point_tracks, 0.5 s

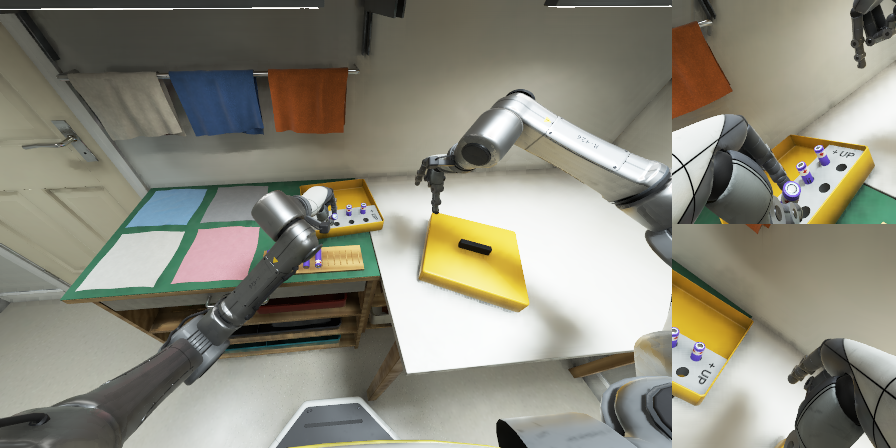R 247 -81 621, 0 70 71, -6 -71 70, 74, tips 9 -10 133, 17 112 134, 7 47 80, -11 44 71. L -11 -22 642, 29 44 85, -27 89 -37, 6, tips 16 -35 134, 17 -65 135, 7 -48 70, -11 -46 62. Base. Head -4 45. Camera 563, 0 -70 -71
0: (438.3, 153.6, 0.535)
1: (430.2, 204.6, 0.588)
2: (418.6, 183.7, 0.653)
3: (0.009, -0.010, 0.133)
4: (0.017, 0.112, 0.134)
5: (0.007, 0.047, 0.080)
6: (-0.011, 0.044, 0.071)
10: (316.2, 191.9, 0.540)
11: (330.0, 219.3, 0.637)
12: (332.5, 211.5, 0.647)
13: (0.016, -0.035, 0.134)
14: (0.017, -0.065, 0.135)
15: (0.007, -0.048, 0.070)
16: (-0.011, -0.046, 0.062)
base: (0.000, 0.000, 0.000)
head: (-0.064, 0.790)

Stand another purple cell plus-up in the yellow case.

0: (438.2, 153.6, 0.535)
1: (430.2, 204.6, 0.588)
2: (418.6, 183.7, 0.653)
5: (0.006, 0.047, 0.081)
6: (-0.011, 0.043, 0.072)
10: (309.4, 183.1, 0.564)
11: (331.3, 209.4, 0.653)
12: (331.2, 203.7, 0.663)
13: (0.018, -0.042, 0.132)
14: (0.018, -0.058, 0.134)
